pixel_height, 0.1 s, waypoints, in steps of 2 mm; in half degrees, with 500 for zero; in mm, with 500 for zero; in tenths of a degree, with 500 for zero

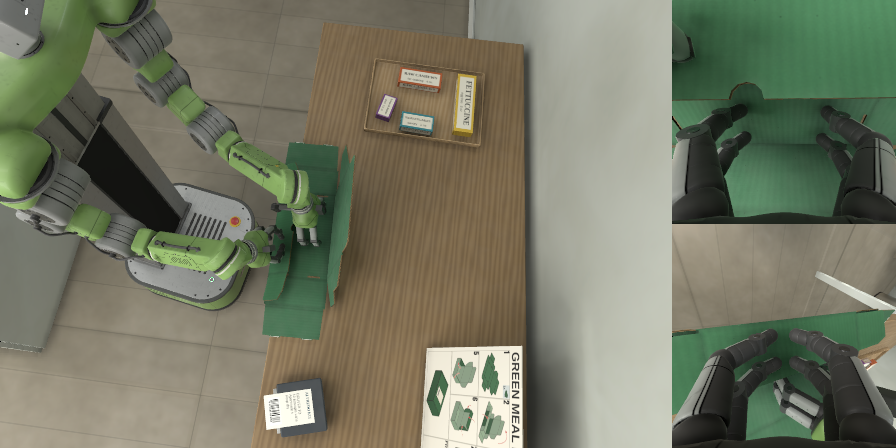R -150 1244 392, 34 84 41, -11 -40 91, 12, tips 19 -14 147, 18 14 146, -18 14 147, -18 -11 145. L -43 1268 451, 18 98 -4, 14 1 99, 81, tips 19 48 147, 18 -49 147, -18 -48 147, -18 48 147. Base. Camera 2089, 1 94 34, 100 -1 0

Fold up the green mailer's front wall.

R274242420500499502501t500500500i500500499m500499499r500482506 L313225403501500501501t500499500i500500501m500499500r500500500 B500500500
